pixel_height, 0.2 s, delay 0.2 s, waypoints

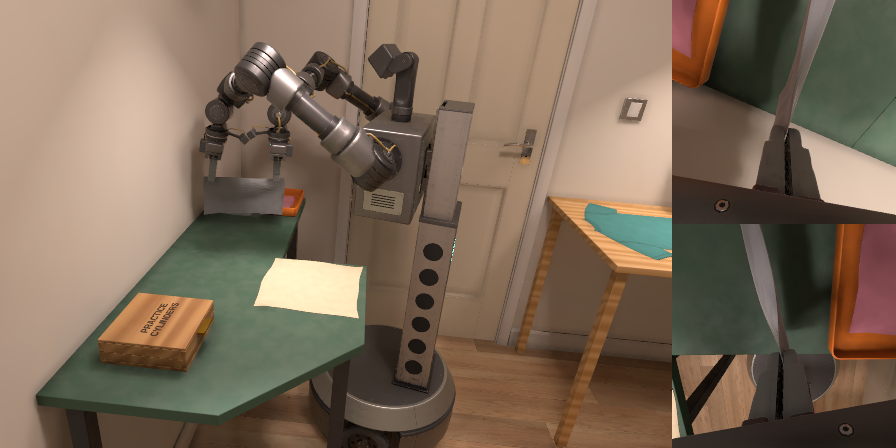R -158 477 1434, -4 100 0, -14 0 99, 2. L -356 477 1406, -14 99 -2, 14 0 -99, 2. Base. Camera 642, 3 40 92, 100 -7 0

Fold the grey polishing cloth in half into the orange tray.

R275177165499499500499 L211176164499500499499 B500500472
